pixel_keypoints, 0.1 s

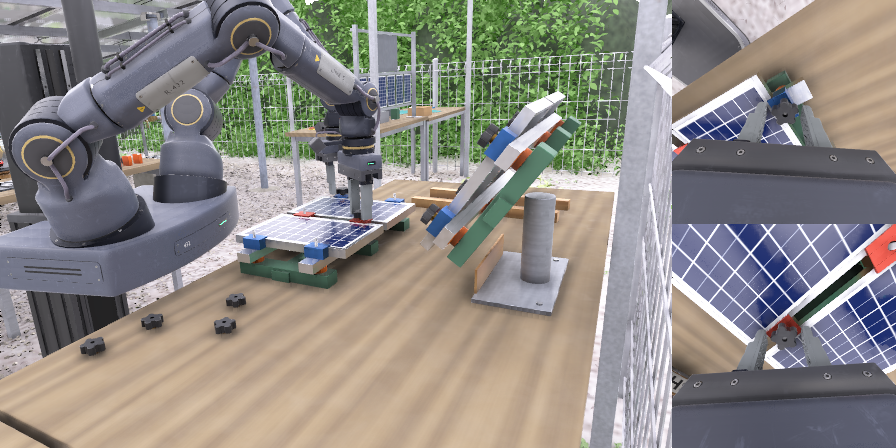R 51 -27 1028, 5 96 28, -40 -24 88, 43. L 16 -90 1243, 6 96 29, 89 -18 41, 43. Base. Camera 362, -5 -96 -29

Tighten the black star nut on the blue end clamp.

R521393501536481509512476492 L502373501512441509498449491 B500500500
